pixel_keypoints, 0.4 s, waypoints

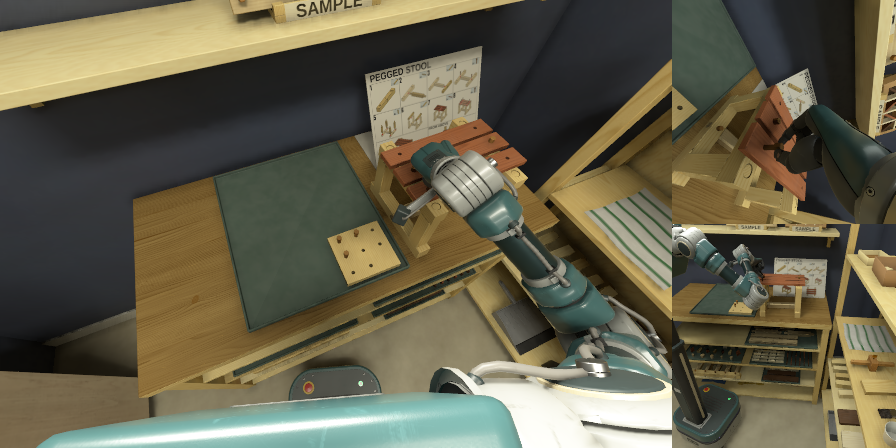R 212 -98 600, 43 19 88, -41 -83 38, 0, tips 15 36 124, 16 58 125, 7 45 63, -10 42 56, -22 42 51. Base. Head -4 59. Camera 1585, 0 -51 -86

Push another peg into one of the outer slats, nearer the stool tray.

R585406516595440515592433511t504531484i506470484m500500501r500500501l500500500
